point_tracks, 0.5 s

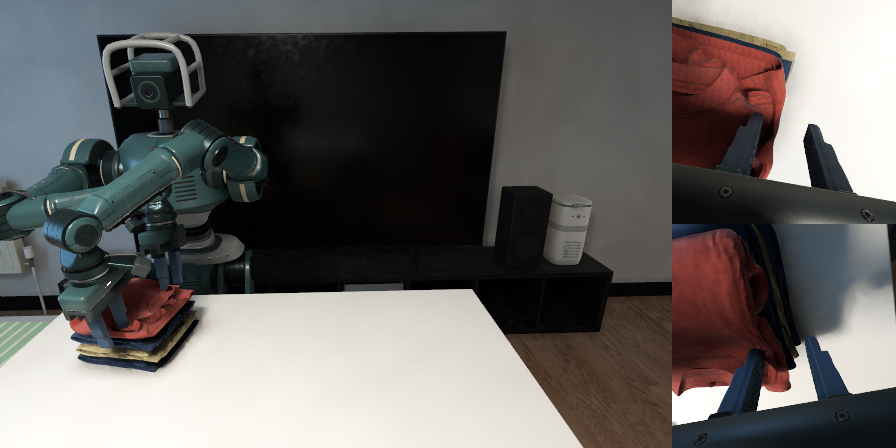R -367 128 920, 12 98 14, 15 -16 98, 40. L -399 192 740, 3 87 49, -12 49 -86, 40. Base. Camera 1373, -1 -94 -33
0: (161.0, 227.6, 0.903)
1: (163.0, 284.5, 0.891)
2: (177.5, 276.6, 0.949)
10: (91.0, 275.9, 0.681)
11: (102.5, 342.4, 0.714)
12: (122.3, 318.4, 0.766)
base: (0.000, 0.000, 0.000)

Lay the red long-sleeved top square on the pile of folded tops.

0: (164.5, 216.6, 0.915)
1: (166.6, 272.5, 0.904)
2: (180.7, 265.4, 0.962)
10: (79.1, 271.8, 0.655)
11: (91.5, 341.1, 0.687)
12: (112.8, 316.3, 0.739)
